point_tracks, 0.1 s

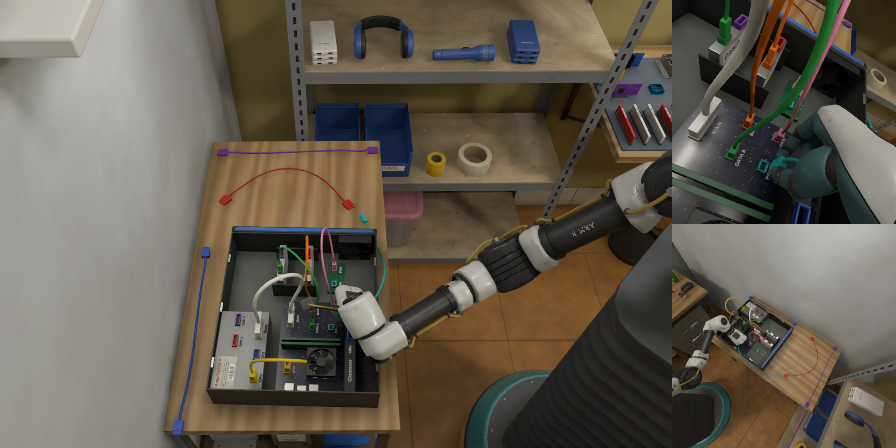R 2 217 1282, -20 65 73, 7 -74 67, 0, tips 14 38 124, 16 59 125, 7 45 63, -10 42 57, -22 42 51. Base. Camera 1215, 0 -59 -81
0: (347.2, 288.8, 1.194)
1: (335.7, 322.5, 1.275)
2: (336.3, 315.0, 1.288)
3: (0.014, 0.038, 0.124)
4: (0.016, 0.059, 0.125)
5: (0.007, 0.045, 0.063)
6: (-0.010, 0.042, 0.057)
7: (-0.022, 0.042, 0.051)
base: (0.000, 0.000, 0.000)

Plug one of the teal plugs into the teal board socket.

0: (342.9, 290.3, 1.196)
1: (331.6, 323.6, 1.277)
2: (332.4, 316.2, 1.291)
3: (0.018, 0.059, 0.115)
4: (0.020, 0.039, 0.116)
7: (-0.021, 0.042, 0.051)
